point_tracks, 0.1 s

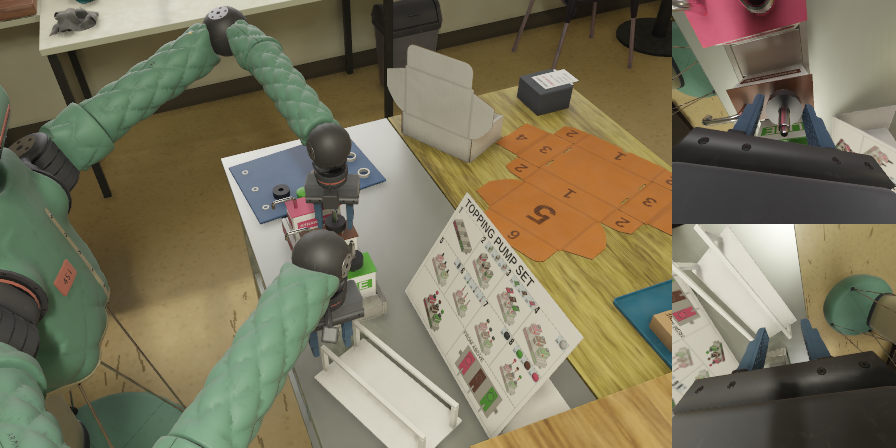R -9 204 1082, 6 73 68, -95 26 -20, 46. L -2 -3 1392, 6 73 68, 99 3 -11, 54. Camera 1082, -6 -73 -68
0: (324.8, 296.5, 1.001)
1: (348.0, 336.8, 1.088)
2: (311.6, 348.2, 1.075)
10: (330.8, 178.9, 1.311)
11: (350.9, 221.9, 1.388)
12: (317.6, 221.0, 1.396)

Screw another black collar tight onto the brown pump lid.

0: (324.9, 296.4, 1.000)
1: (347.9, 336.6, 1.088)
2: (311.6, 348.1, 1.075)
10: (330.8, 178.7, 1.310)
11: (347.9, 218.9, 1.394)
12: (320.4, 223.6, 1.388)
